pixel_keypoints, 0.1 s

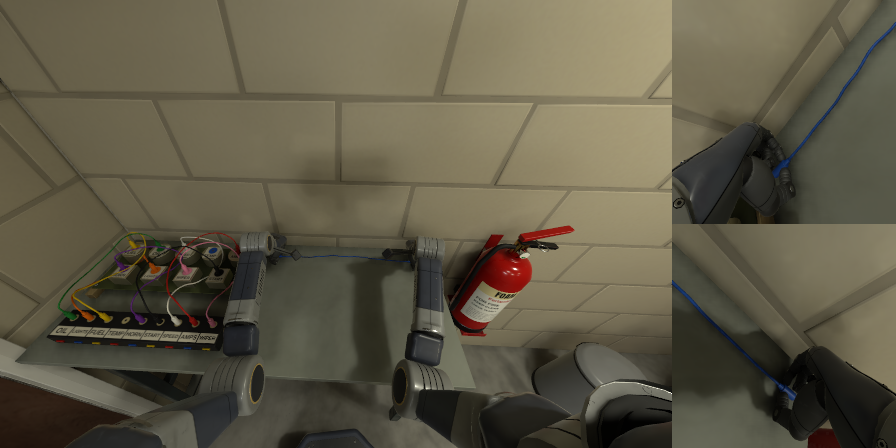R 271 139 793, 20 72 66, 7 -68 73, 2, tips 17 34 106, 18 58 108, 6 43 74, -10 40 66, -22 39 60. L -210 121 814, -19 68 71, -21 67 -71, 2, tips 17 -34 106, 18 -58 108, 6 -43 74, -10 -41 66, -22 -39 60. Base. Camera 625, 0 -75 -66

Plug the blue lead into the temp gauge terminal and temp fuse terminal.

R569525508577560503575555494t501502498i501498499m500500497r500500497l501500497 L448520501441550504442547495t501498498i500502499m501500497r500500497l501500498 B500500500
